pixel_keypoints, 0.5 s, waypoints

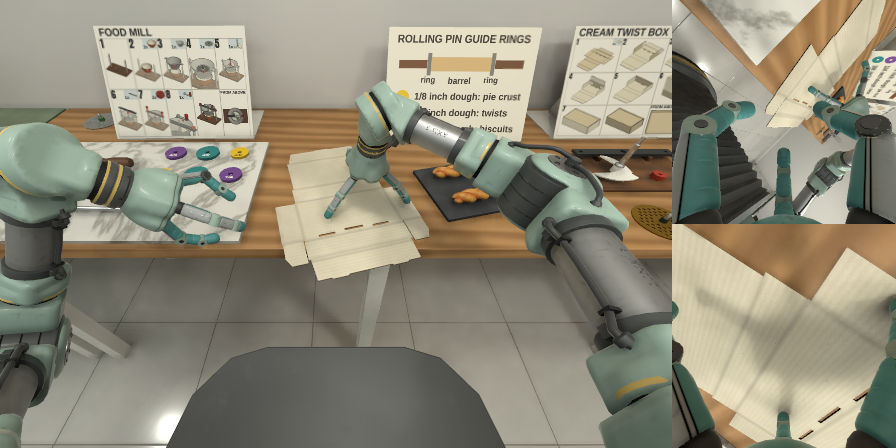R 61 -78 695, -7 49 87, 25 85 -46, 142, tips 0 -109 127, 96 54 128, -96 54 129. L -193 -8 494, 63 27 73, -4 -93 38, 74, tips 0 45 146, 39 -23 146, -39 -23 147. Base. Head 0 46. Camera 464, 0 -68 -73

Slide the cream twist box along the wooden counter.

R527435435520450452526535417t500500500i498503500m500501500 L313457500392454502386532498t500500500i500500500m500500500 B500500500 E500500
